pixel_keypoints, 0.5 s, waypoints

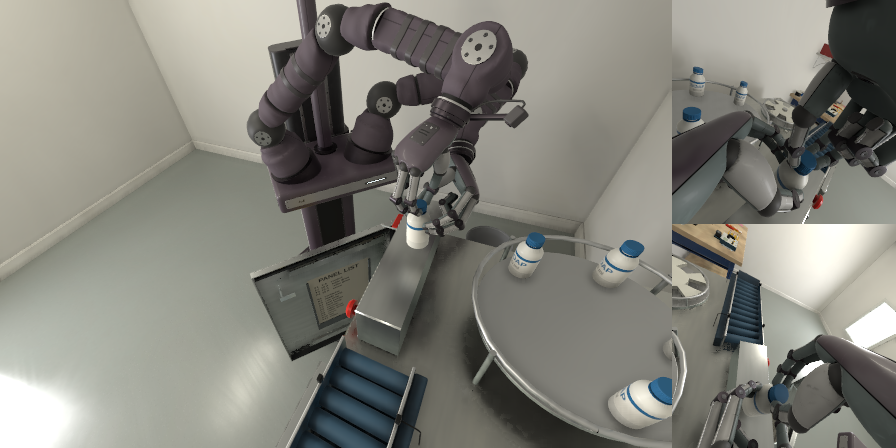R 158 -37 566, 9 72 69, -84 42 -33, 18, tips 11 25 139, 24 56 140, 6 60 141, -9 36 58, -23 35 52. L 170 -7 590, -68 73 7, -52 -55 65, 36, tips 13 -9 140, 24 -60 141, 6 -61 141, -9 -37 58, -23 -36 52. Camera 1574, -10 -72 -69

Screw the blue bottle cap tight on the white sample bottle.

R590383499596458508569479492t502485500i501517500m500513499r500498505l501498505 L630425500579486490594502508t510466492i497518492m499515493r500500500l500500500
